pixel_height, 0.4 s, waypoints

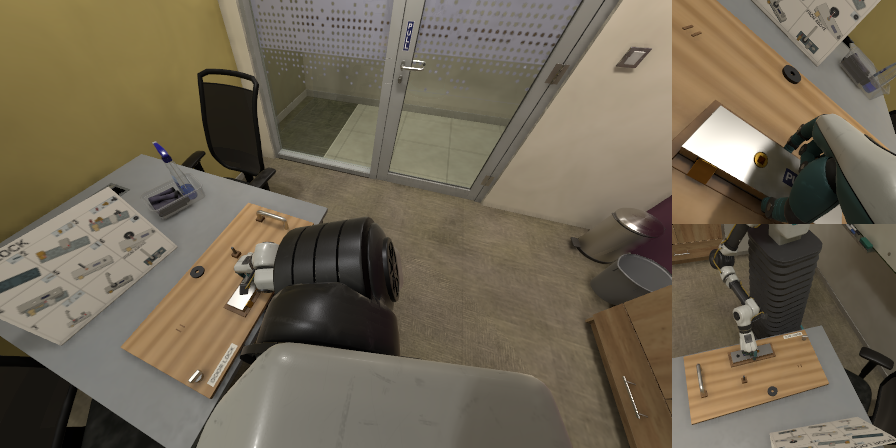R -298 755 364, -1 100 0, -93 -1 36, 36, tips 15 11 124, 15 78 124, 7 45 62, -10 43 56, -22 41 51. Base. Head -83 51. Camera 796, 0 78 63, 100 0 0

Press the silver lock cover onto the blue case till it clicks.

R251278041500500500487t500499500i499501500m500500500r500500500l500500500
